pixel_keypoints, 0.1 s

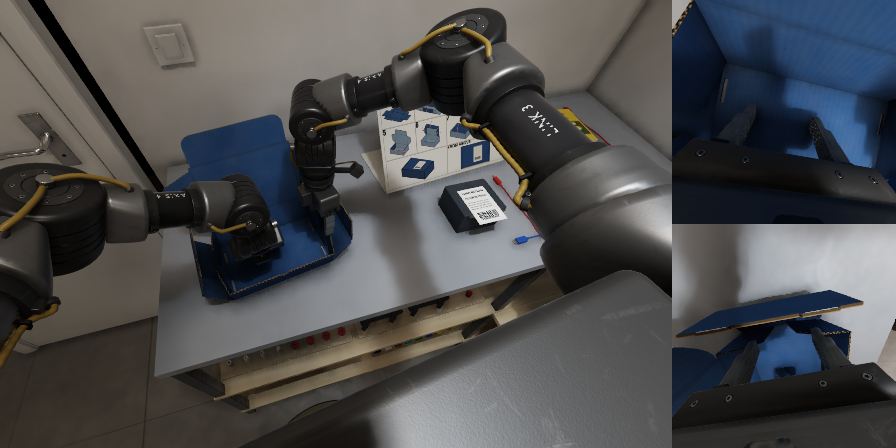R -36 -15 738, 1 62 78, 47 69 -55, 73. L -192 64 769, -18 23 96, 91 -33 25, 75. Base. Camera 669, 0 -60 -80

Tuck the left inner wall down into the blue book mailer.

R481444517476479509490513523 L421528515443530513404552511 B500500500
